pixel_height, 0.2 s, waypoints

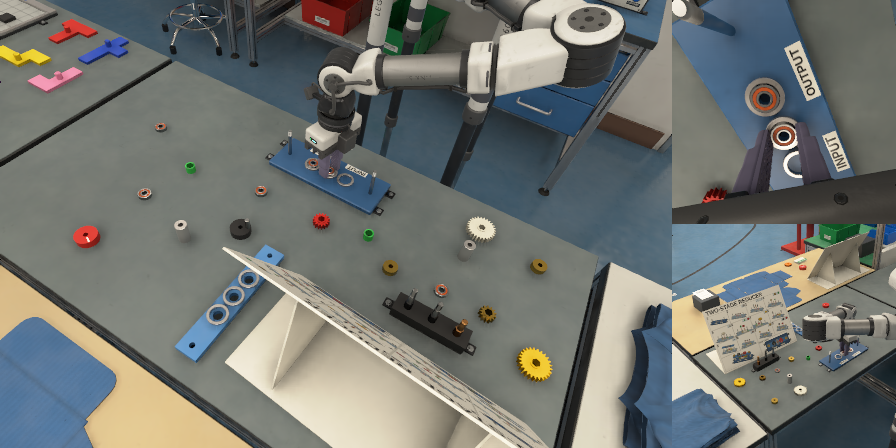R 41 633 642, -1 100 0, 68 0 73, 24. Base. Camera 662, 7 79 61, 100 -9 0

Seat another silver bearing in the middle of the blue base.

R329166029500500500512
